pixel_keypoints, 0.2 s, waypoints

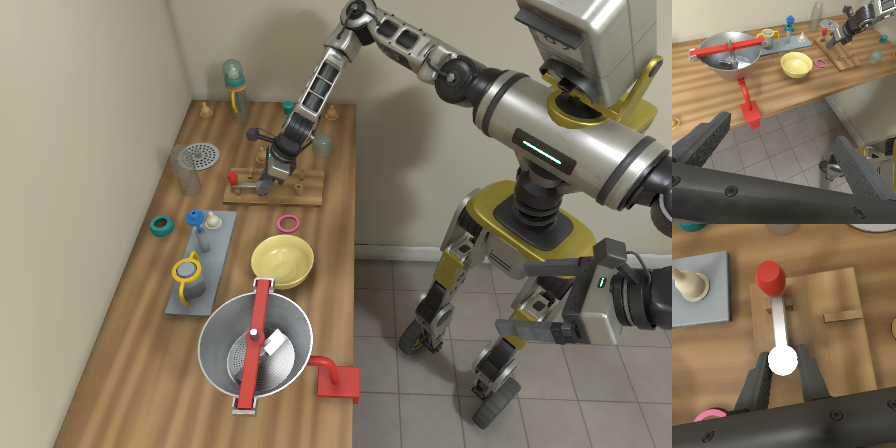R -193 -100 1198, -50 58 64, -6 -76 64, 27. L 254 100 629, -68 10 73, 56 -57 60, 110. Camera 896, 1 -64 -77

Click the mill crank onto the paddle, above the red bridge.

R444387488424442492425427487 L781609500
